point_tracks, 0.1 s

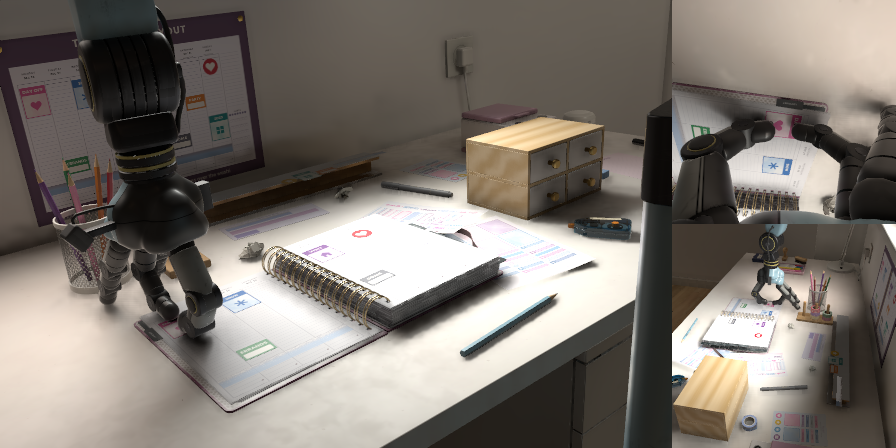R -178 113 745, 10 93 35, -67 -19 71, 19, tips 0 -23 157, 30 122 159, 0 19 159, -30 124 158. Base. Camera 361, -9 -93 -36
0: (158.8, 223.6, 0.704)
1: (187.9, 327.0, 0.731)
2: (170.6, 316.6, 0.759)
3: (0.000, -0.023, 0.157)
4: (0.030, 0.122, 0.159)
5: (0.000, 0.019, 0.159)
6: (-0.030, 0.124, 0.158)
base: (0.000, 0.000, 0.000)

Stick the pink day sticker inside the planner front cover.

0: (161.9, 219.3, 0.702)
1: (189.1, 322.0, 0.732)
2: (175.4, 314.0, 0.754)
3: (0.000, -0.019, 0.156)
4: (0.030, 0.115, 0.165)
5: (0.000, 0.014, 0.157)
6: (-0.030, 0.116, 0.164)
